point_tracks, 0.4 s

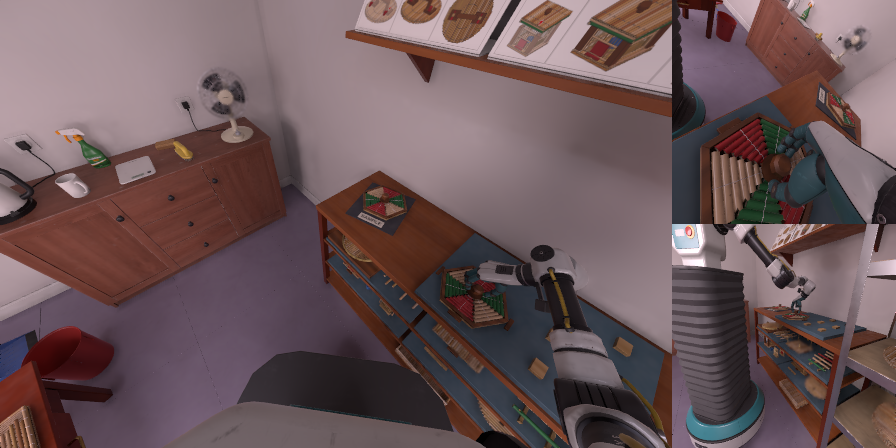R 463 211 726, 2 65 76, -82 -42 38, 40, tips 15 19 124, 24 75 126, 6 74 126, -10 41 66, -22 39 60. Base. Camera 1559, 0 -66 -76
0: (497.5, 269.8, 0.636)
1: (487.9, 293.2, 0.715)
2: (468.1, 283.3, 0.738)
3: (0.015, 0.019, 0.124)
4: (0.024, 0.075, 0.126)
5: (0.006, 0.074, 0.126)
6: (-0.010, 0.041, 0.066)
7: (-0.022, 0.039, 0.060)
base: (0.000, 0.000, 0.000)

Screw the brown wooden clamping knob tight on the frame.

0: (497.4, 269.2, 0.637)
1: (486.2, 286.9, 0.729)
2: (468.4, 288.4, 0.726)
6: (-0.010, 0.041, 0.065)
7: (-0.021, 0.039, 0.060)
